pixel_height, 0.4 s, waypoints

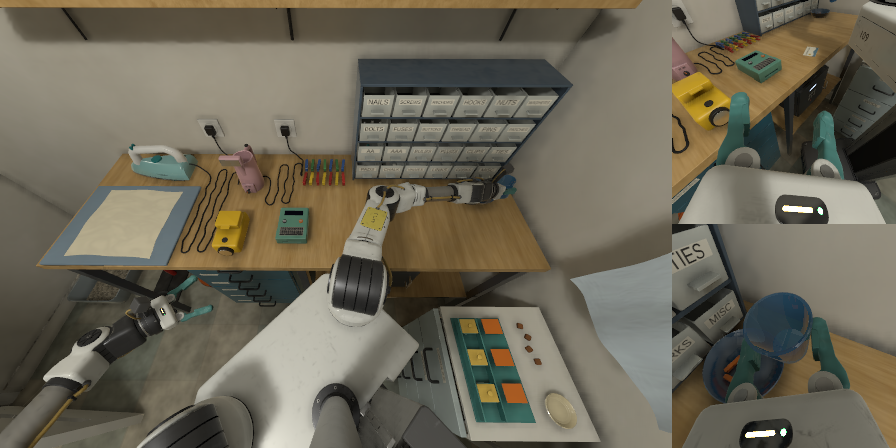R 597 606 547, 86 31 40, 49 -28 -83, 54. L -346 576 157, 73 26 64, 57 30 -77, 72. Camera 730, 0 84 54, 100 0 0

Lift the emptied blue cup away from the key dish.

R504192136515508524496 L199293154500500500500
